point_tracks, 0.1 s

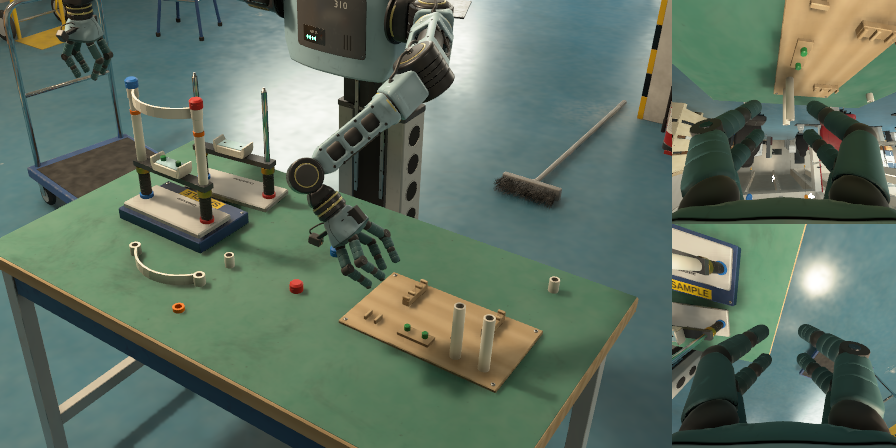R -597 -372 2005, 0 85 52, -94 -17 28, 29, tips 18 -23 131, 19 23 131, -19 23 131, -19 -22 131. L 81 83 1536, 63 77 10, 46 -47 75, 46, tips 19 31 131, 19 -31 131, -19 -31 131, -19 31 131. Base. Camera 1787, 0 -85 -52
0: (80.8, 21.3, 1.942)
1: (97.6, 71.0, 1.998)
2: (80.0, 68.5, 2.012)
3: (0.018, -0.023, 0.131)
4: (0.019, 0.023, 0.131)
5: (-0.019, 0.023, 0.131)
6: (-0.019, -0.022, 0.131)
10: (338.2, 217.7, 1.524)
11: (386.1, 258.8, 1.561)
12: (371.0, 276.9, 1.511)
13: (0.019, 0.031, 0.131)
14: (0.019, -0.031, 0.131)
15: (-0.019, -0.031, 0.131)
16: (-0.019, 0.031, 0.131)
base: (0.000, 0.000, 0.000)

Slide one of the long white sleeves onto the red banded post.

0: (80.7, 21.3, 1.943)
1: (97.5, 71.0, 1.999)
2: (79.9, 68.5, 2.013)
6: (-0.019, -0.023, 0.131)
10: (338.0, 217.3, 1.525)
11: (385.8, 258.4, 1.561)
12: (370.7, 276.5, 1.511)
13: (0.019, 0.031, 0.130)
base: (-0.014, 0.055, 0.000)
